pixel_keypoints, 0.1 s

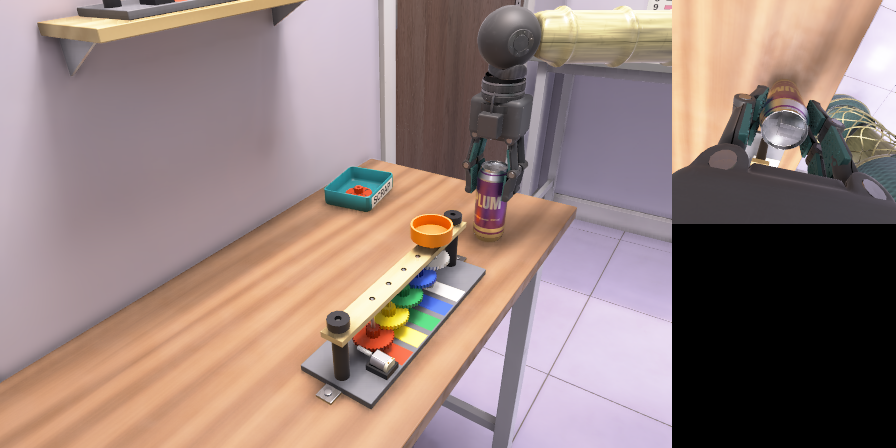R 262 -69 852, 6 86 50, 79 27 -55, 50. Camera 488, -6 -86 -50

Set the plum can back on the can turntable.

R663320491637420490674432493
